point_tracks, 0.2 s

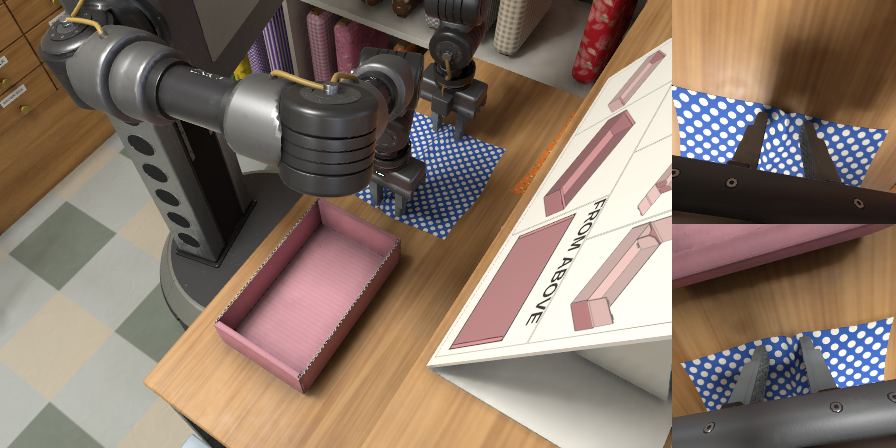R 91 -36 1073, 8 56 83, -82 -44 37, 34. L 208 -177 1157, 8 56 83, 82 44 -37, 35. Base. Camera 887, -8 -56 -83
0: (387.5, 157.0, 0.974)
1: (401.6, 208.8, 1.063)
2: (375.0, 195.4, 1.083)
10: (452.1, 79.1, 1.058)
11: (460.4, 133.2, 1.147)
12: (434.4, 121.9, 1.168)
base: (0.000, 0.000, 0.000)

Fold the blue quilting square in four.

0: (387.7, 158.4, 0.975)
1: (401.7, 210.0, 1.064)
2: (375.4, 196.6, 1.084)
10: (452.1, 81.3, 1.062)
11: (460.1, 134.9, 1.152)
12: (434.6, 123.8, 1.172)
